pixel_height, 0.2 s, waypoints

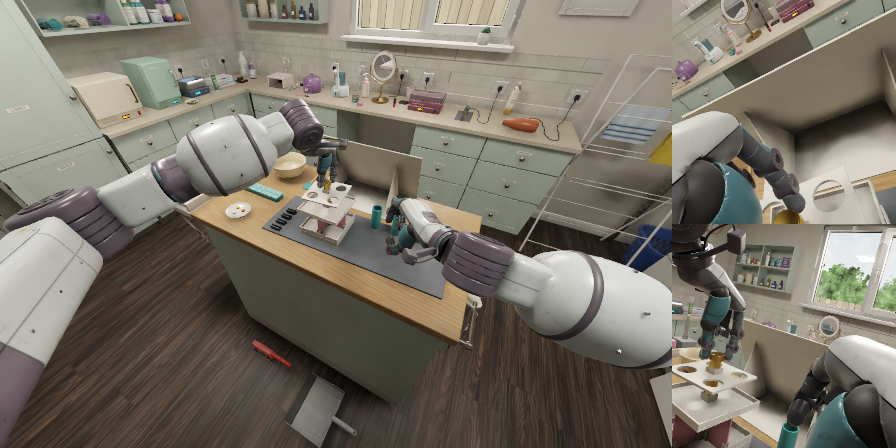R 132 436 442, -36 83 43, 8 -44 90, 20, tips 24 30 133, 25 86 135, 9 55 93. L -32 432 670, 2 100 3, -20 3 -98, 1, tips 7 -44 153, 38 -75 155, 9 -55 87. Base. Head 0 43. Camera 648, 0 68 73, 100 0 0

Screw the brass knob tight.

R387230212t500500500i500500500m500500500 L325179216499500500504t495504500i503498500m500500499 B500500500
